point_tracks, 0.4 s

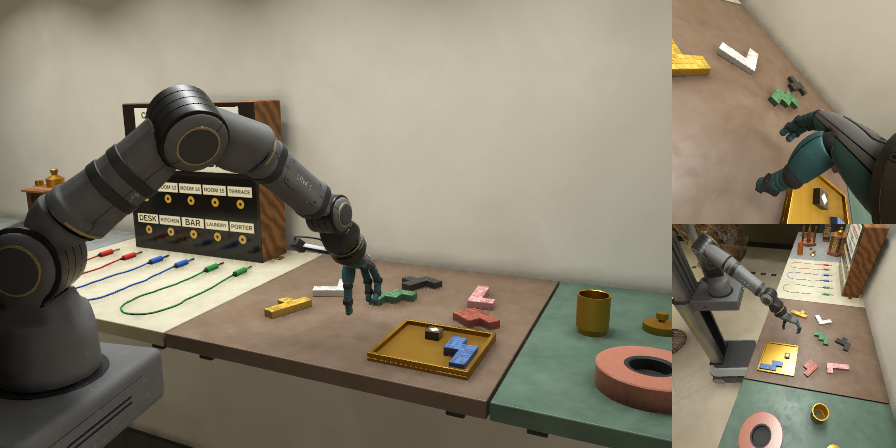R 46 146 1153, 4 98 20, 58 -19 79, 63, tips 13 1 105, 20 77 105, 6 77 105. Base. Camera 1302, -3 -98 -21
0: (357.9, 238.6, 1.129)
1: (347.1, 308.0, 1.120)
2: (371.9, 295.2, 1.186)
3: (0.013, 0.001, 0.105)
4: (0.020, 0.077, 0.105)
5: (0.006, 0.077, 0.105)
base: (0.000, 0.000, 0.000)

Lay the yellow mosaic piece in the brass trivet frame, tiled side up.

0: (337.1, 234.9, 1.162)
1: (333.7, 303.3, 1.147)
2: (344.9, 289.1, 1.226)
3: (0.013, 0.002, 0.105)
